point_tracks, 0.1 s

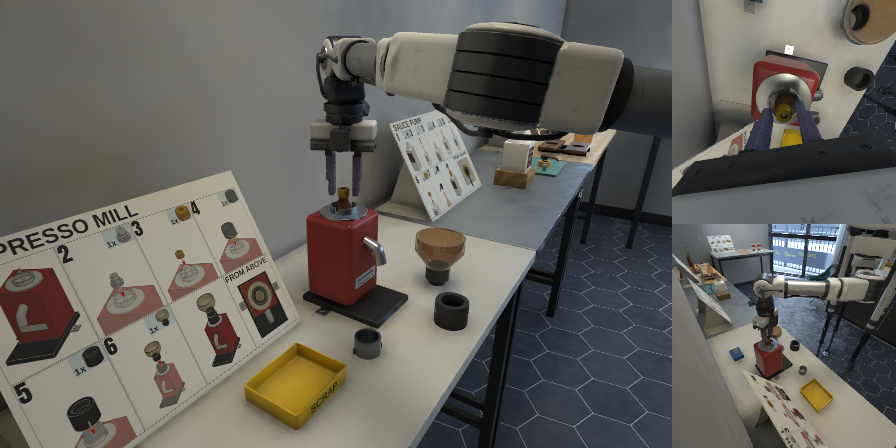R 15 -65 801, 1 93 38, 98 7 -18, 33. Camera 471, -1 -93 -38
0: (342.9, 120.6, 0.755)
1: (328.9, 186.5, 0.805)
2: (357.3, 187.9, 0.796)

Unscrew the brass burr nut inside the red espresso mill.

0: (342.7, 120.7, 0.755)
1: (331.4, 184.8, 0.815)
2: (354.4, 189.9, 0.785)
